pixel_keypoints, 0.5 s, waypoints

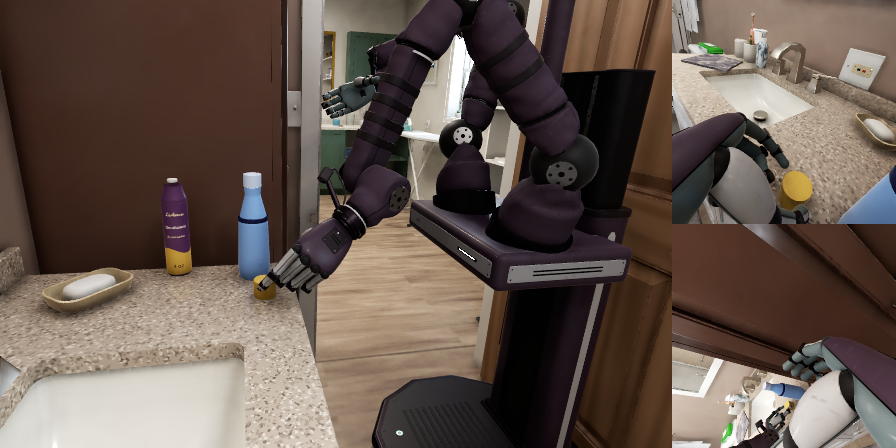R 40 -334 1021, -2 31 -95, -93 33 13, 114, tips 15 -24 137, 21 109 141, 4 109 141, -13 110 136, -28 111 118. L -111 92 704, -72 59 37, 24 -28 93, 28, tips 15 -11 139, 15 -73 140, 7 -35 80, -9 -32 70, -22 -31 62. Camera 336, 4 -95 -30

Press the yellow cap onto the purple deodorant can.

R514299500540284500490314500 L481529508437580504427596511t500497500i500505501l500500500
